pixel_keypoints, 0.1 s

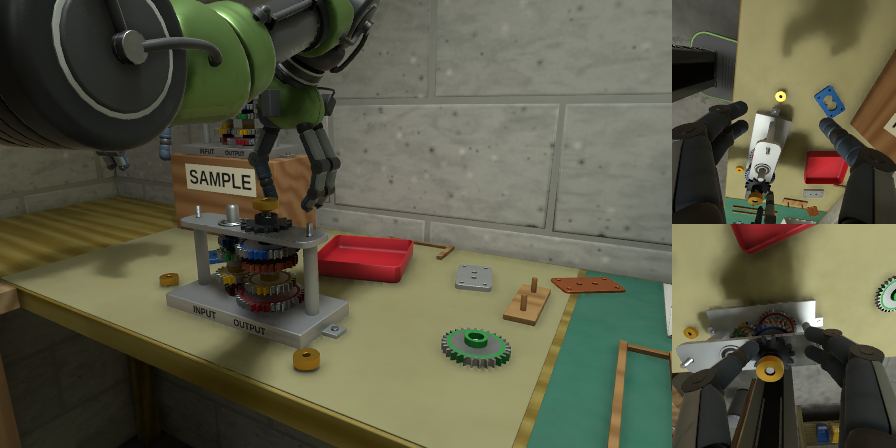R -56 -38 615, 1 97 25, 84 12 -52, 50, tips 0 -37 146, 12 31 147, -12 30 147. L -296 -106 719, 2 97 26, 38 -25 89, 79, tips 0 49 146, 12 -47 147, -12 -48 147. Base. Camera 286, -2 -97 -26

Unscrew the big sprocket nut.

R452313497437451496477458500t500504500i500499500m500500500 L295271497329389500279401494t500500500i500500500m500500500
